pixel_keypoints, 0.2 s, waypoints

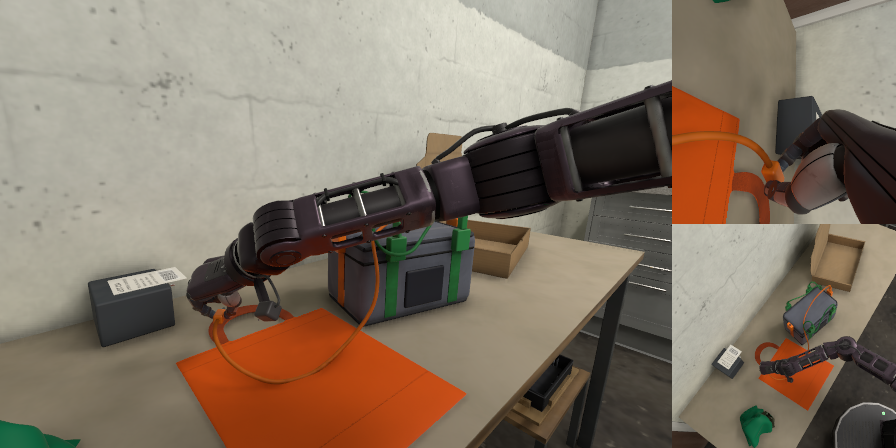R -177 135 504, -10 69 72, -100 -7 -7, 3, tips 13 28 104, 13 50 105, 6 37 54, -8 34 48, -18 34 44. Base. Camera 314, 1 -97 -22

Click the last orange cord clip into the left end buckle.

R382481529395581490383577495t501511497i502490497m500500500r500500500l501499501 B500500500
